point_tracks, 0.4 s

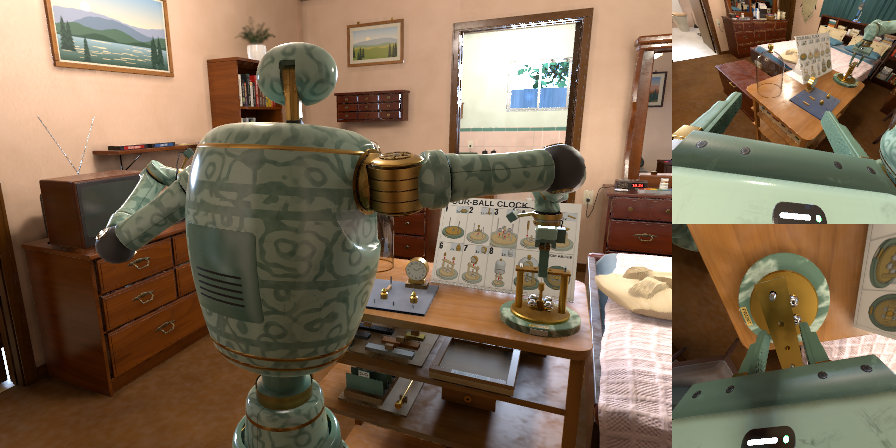R 536 118 1172, 2 97 23, 40 -22 89, 42. L -333 -107 1397, 93 16 33, 27 32 -91, 110. Base. Camera 537, -2 -97 -23
0: (545.6, 223.3, 1.144)
1: (541.8, 272.2, 1.144)
2: (541.8, 264.8, 1.199)
10: (186.9, 180.7, 1.357)
11: (228.4, 193.7, 1.338)
12: (226.2, 183.3, 1.456)
base: (0.000, 0.000, 0.000)

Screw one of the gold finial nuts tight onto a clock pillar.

0: (539.0, 210.8, 1.144)
1: (535.5, 259.7, 1.143)
2: (535.4, 252.9, 1.199)
